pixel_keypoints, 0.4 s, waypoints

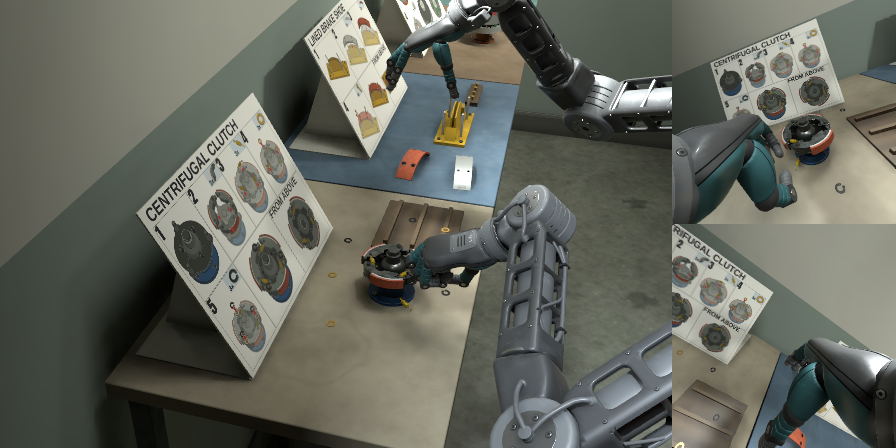R 158 -248 1377, -1 84 55, -94 -19 28, 96, tips 15 -12 123, 21 106 124, 4 106 125, -13 107 122. L 159 93 1198, -12 66 74, 99 16 1, 11, tips 17 -28 107, 17 -66 108, 6 -43 74, -10 -40 66. Base. Camera 802, 1 -84 -55

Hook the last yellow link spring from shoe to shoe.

R589200500 L615558511598612521580621509t500500500m500500500r500500500
